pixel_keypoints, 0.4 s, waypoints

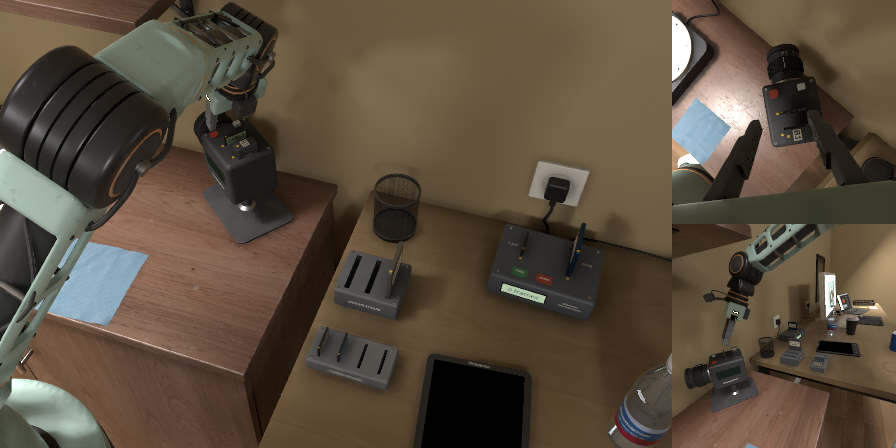R -179 -175 1096, -23 31 92, 84 -41 35, 53. Camera 912, -1 -67 -74

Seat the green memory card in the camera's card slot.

R388304434361374439403349441
